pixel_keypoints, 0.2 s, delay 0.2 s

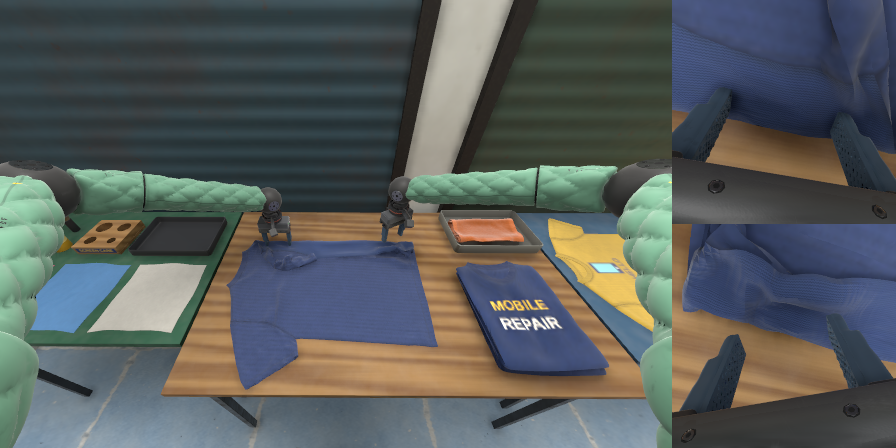R 217 45 922, 0 75 66, -89 30 -34, 66. L -231 73 960, 0 74 67, -100 0 0, 80. Base. Head 0 41. Camera 1511, 0 -75 -67

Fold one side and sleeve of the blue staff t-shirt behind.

R565479491565509497554522486 L437492501430526501454526501 B500500500 E500500
